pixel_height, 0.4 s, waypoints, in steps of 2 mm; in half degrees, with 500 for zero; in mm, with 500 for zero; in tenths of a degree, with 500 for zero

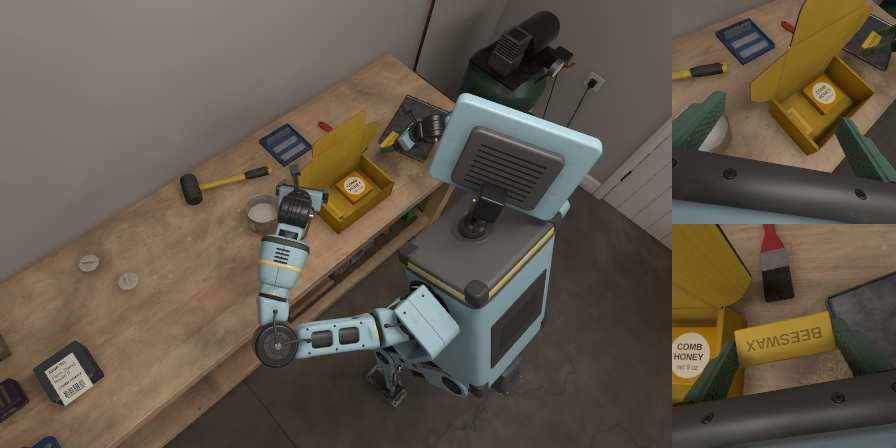R 288 1223 1055, -50 79 36, 58 0 81, 89. L -9 1057 730, 11 61 78, 99 0 -14, 110. Base. Camera 2234, 6 86 50, 100 -7 0

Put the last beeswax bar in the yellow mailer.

R374156505500444500497 L304186589500500500500 B500500500
